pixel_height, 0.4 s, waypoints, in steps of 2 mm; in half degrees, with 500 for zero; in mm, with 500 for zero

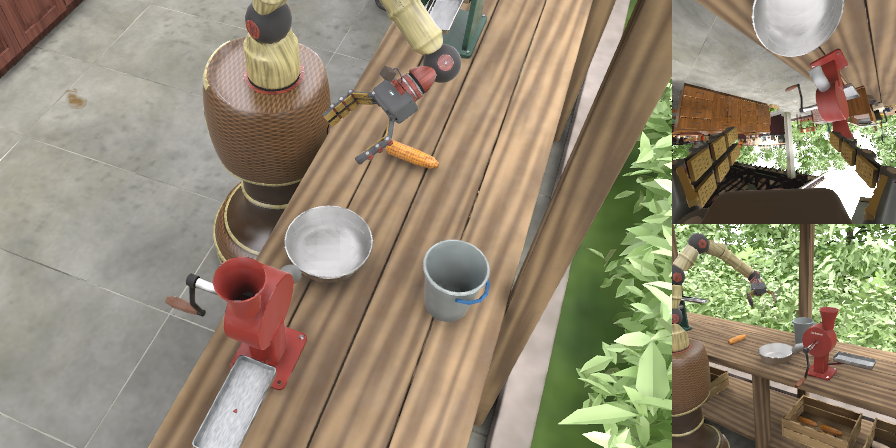R 10 1033 990, -80 44 -42, 45 -2 -89, 132. Camera 2161, 0 81 59, 100 0 0

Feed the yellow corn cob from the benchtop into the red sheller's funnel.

R347139545507511468455
